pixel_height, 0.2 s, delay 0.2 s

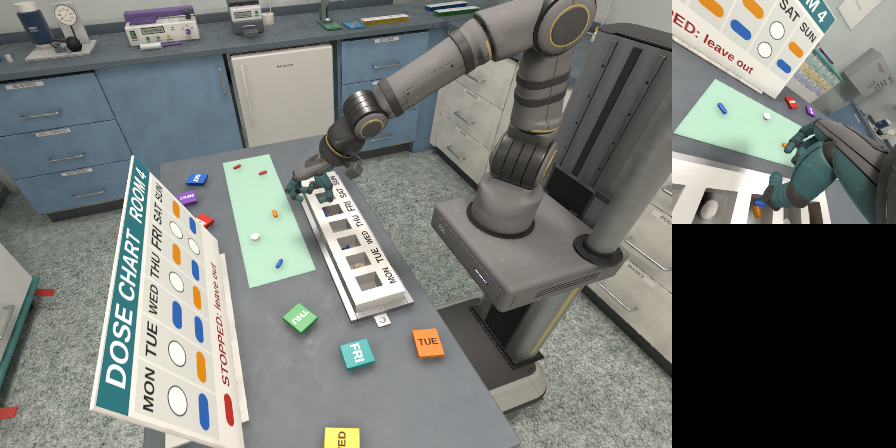R -62 462 580, 1 100 0, -99 1 15, 18, tips 14 18 91, 14 61 92, 6 37 62. Base. Camera 536, -2 67 74, 100 2 0

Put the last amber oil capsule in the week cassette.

R281197061500458501501t500500500i500499500m500500500 B500500500
